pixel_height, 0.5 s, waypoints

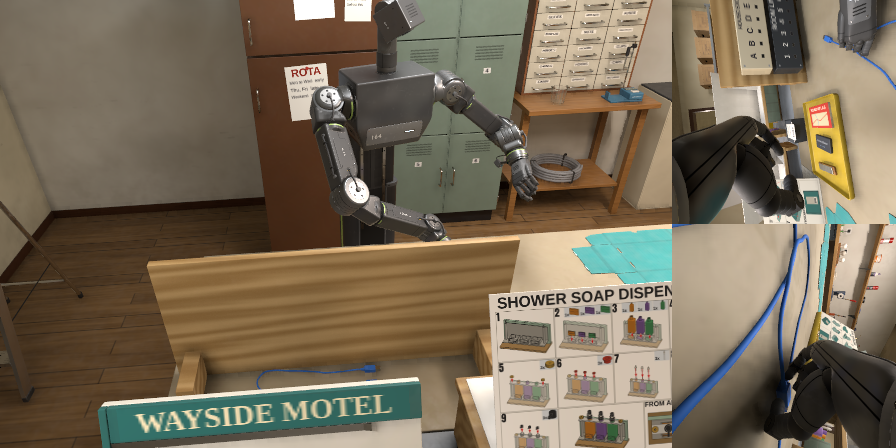R 353 1017 1215, -1 68 -73, 100 0 -1, 15, tips 14 20 90, 14 59 92, 5 37 63, -8 33 55, -18 33 50. L 563 772 1306, 62 68 -38, 52 0 85, 16, tips 14 -20 90, 14 -60 92, 6 -37 62, -8 -34 55, -18 -33 50. Base. Camera 1019, -2 54 84, 100 4 0

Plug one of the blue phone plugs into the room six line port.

R461282002500500500491t500505500i501491500m499500500r500500500l500500500 L533197247500500500499t500500500m500500500r500500500l500500500 B500500500
